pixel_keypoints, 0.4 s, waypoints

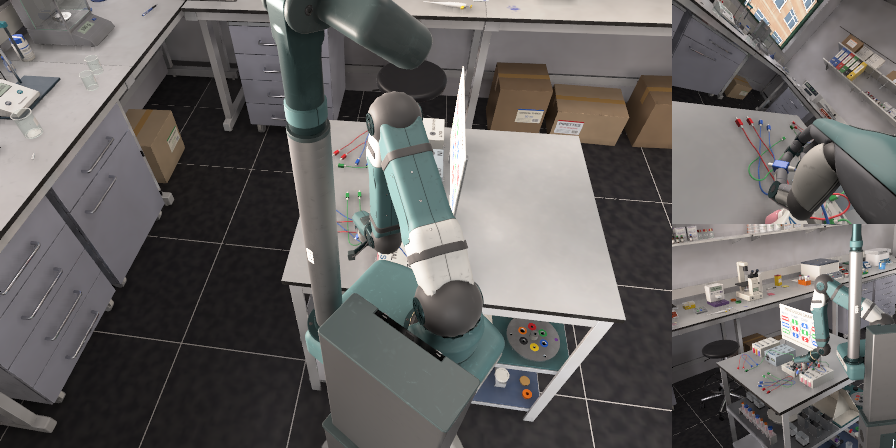R 72 35 1367, 0 45 89, -30 -85 43, 1, tips 18 35 106, 19 57 109, 6 45 63. Base. Camera 1173, -5 -65 -76

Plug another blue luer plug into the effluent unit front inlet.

R532486493543510495539506493t502518490i503484489m500500500 B500500500
